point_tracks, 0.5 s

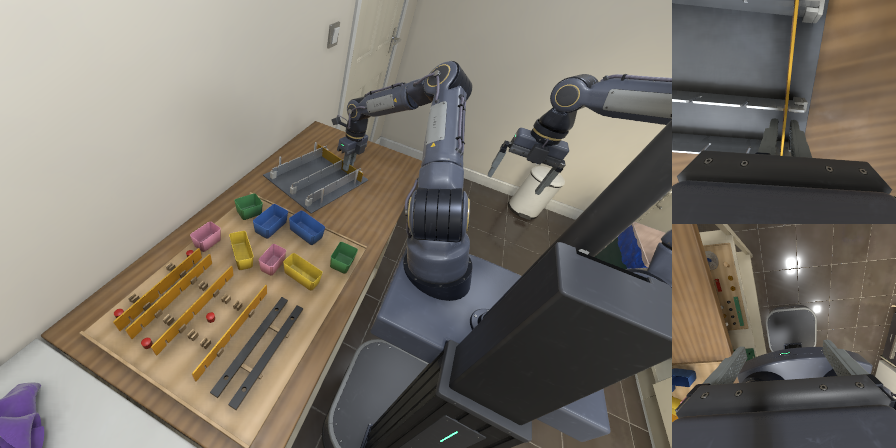R 458 -112 798, -15 70 70, 89 40 -21, 110. L 46 -217 1169, -15 70 70, 68 -44 59, 16. Base. Camera 695, 15 -70 -70
0: (543.1, 137.3, 0.715)
1: (489.0, 170.1, 0.812)
2: (540.7, 188.8, 0.784)
10: (353.4, 136.2, 1.085)
11: (350.4, 163.4, 1.179)
12: (344.0, 166.5, 1.158)
base: (0.000, 0.000, 0.000)

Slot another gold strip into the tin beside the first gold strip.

0: (543.3, 137.4, 0.714)
1: (489.2, 170.1, 0.812)
2: (540.8, 188.8, 0.784)
10: (355.1, 122.4, 1.043)
11: (351.7, 151.6, 1.138)
12: (345.5, 154.9, 1.116)
